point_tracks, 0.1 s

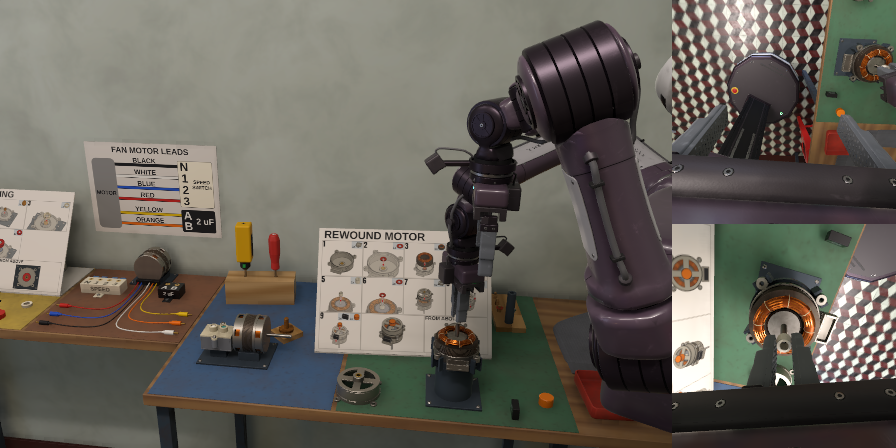R 253 184 1271, 0 94 35, 21 34 -92, 14. L 234 46 977, 0 94 34, 19 -34 92, 110. Base. Camera 1606, 0 -94 -35
0: (462.3, 259.0, 1.229)
1: (454.6, 308.7, 1.286)
2: (461.2, 316.5, 1.255)
10: (489.9, 178.8, 0.936)
11: (481.8, 237.2, 1.037)
12: (484.5, 268.5, 0.917)
base: (0.000, 0.000, 0.000)

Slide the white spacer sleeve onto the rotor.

0: (461.9, 261.7, 1.232)
1: (454.6, 311.5, 1.287)
2: (460.5, 318.6, 1.259)
10: (490.2, 178.8, 0.936)
11: (482.0, 237.3, 1.037)
12: (484.8, 268.5, 0.917)
